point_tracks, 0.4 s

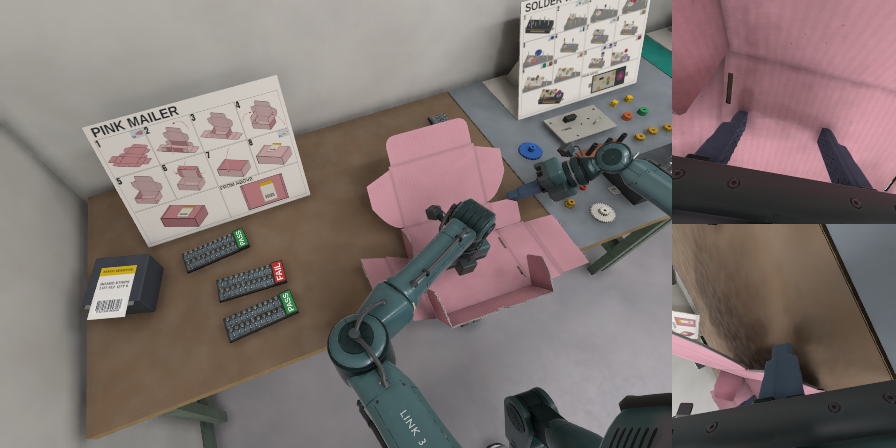R 433 -69 893, -70 33 63, 71 38 59, 0. L 249 106 814, 5 54 84, 95 -29 13, 79. Base. Camera 1572, -5 -53 -85
0: (566.1, 174.6, 0.817)
1: (510.3, 193.2, 0.887)
2: (513.8, 196.7, 0.899)
10: (459.4, 244.2, 0.713)
11: (466.9, 263.8, 0.820)
12: (426.3, 277.3, 0.808)
base: (0.000, 0.000, 0.000)

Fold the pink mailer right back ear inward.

0: (575.6, 193.0, 0.778)
1: (515.6, 209.6, 0.844)
2: (518.8, 213.2, 0.857)
10: (457.7, 246.8, 0.723)
11: (465.4, 266.2, 0.830)
12: (425.0, 279.7, 0.817)
